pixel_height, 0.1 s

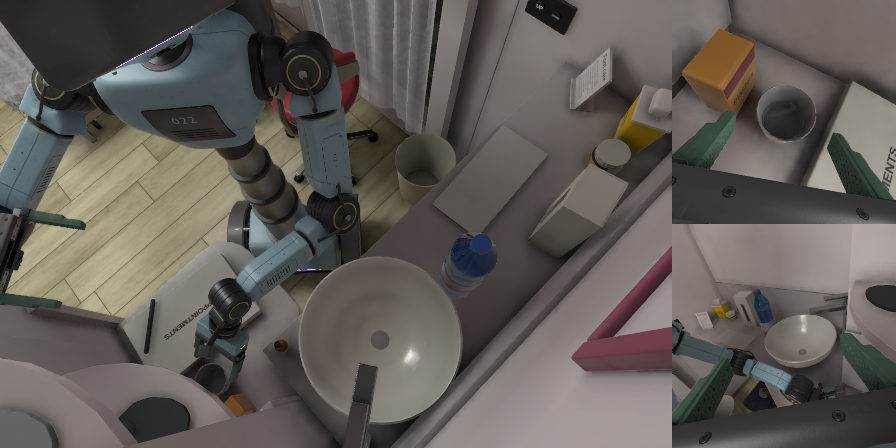R -478 584 160, 95 30 -11, -11 -1 -99, 110. L -405 1035 27, -37 71 -60, -85 0 53, 95. Camera 1134, -11 94 33, 99 12 0

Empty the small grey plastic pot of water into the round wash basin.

R062262549 L214366091
